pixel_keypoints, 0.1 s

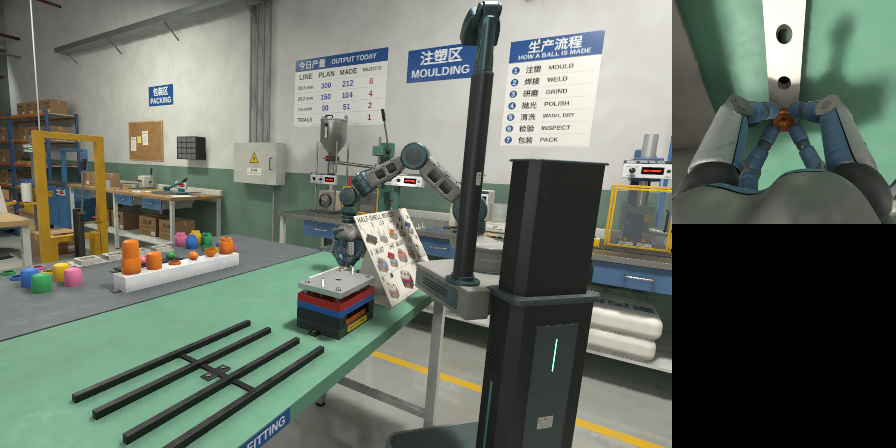R 42 150 1475, -5 99 15, -21 -16 96, 26, tips 0 -22 157, 22 0 157, 0 23 157, -24 0 157. Base. Camera 1207, 5 -99 -15

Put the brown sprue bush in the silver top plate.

R511510500511556505509552495t500512494i482500491m500481491r517500492 B500500500
